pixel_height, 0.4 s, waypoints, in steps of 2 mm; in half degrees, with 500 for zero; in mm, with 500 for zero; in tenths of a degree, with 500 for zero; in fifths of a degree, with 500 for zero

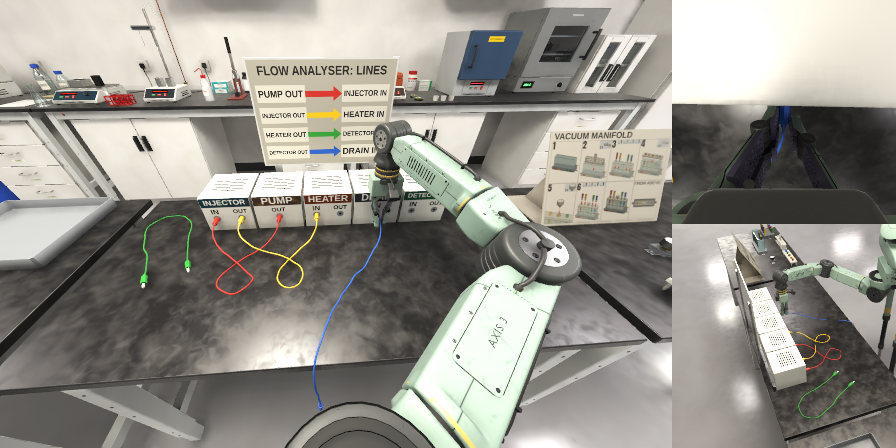R 135 421 546, 0 100 0, 100 0 9, 12. Base. Head 14 39. Camera 1271, 0 63 78, 100 0 0

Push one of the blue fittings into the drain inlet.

R379216426500500500488 B500500500
